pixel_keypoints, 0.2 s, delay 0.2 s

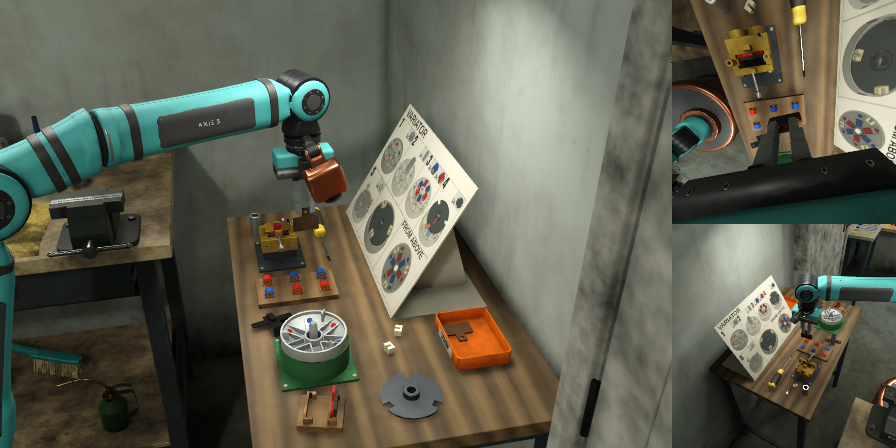R -61 -35 1359, 1 88 47, 96 -13 23, 15. Camera 826, -2 -86 -51

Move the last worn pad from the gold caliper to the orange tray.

R507422452504517443514513444
